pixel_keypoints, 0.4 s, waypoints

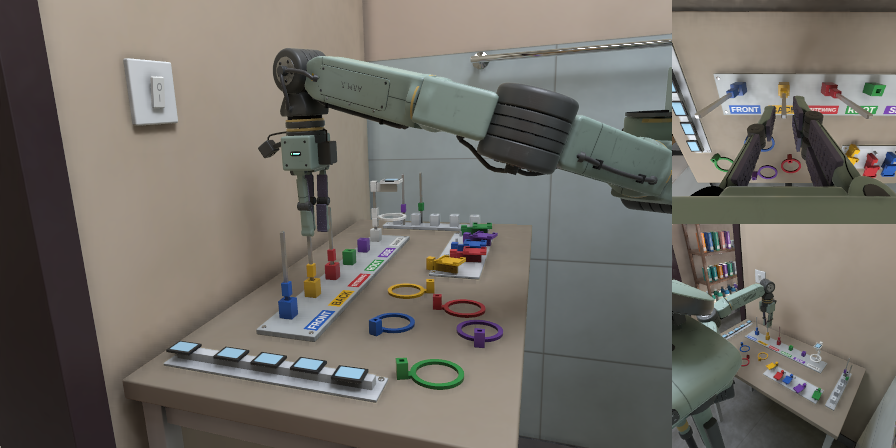R -41 -2 839, 5 97 22, 37 -23 90, 22. Base. Camera 324, -5 -97 -22

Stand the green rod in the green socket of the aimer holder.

R475353501 B499500500
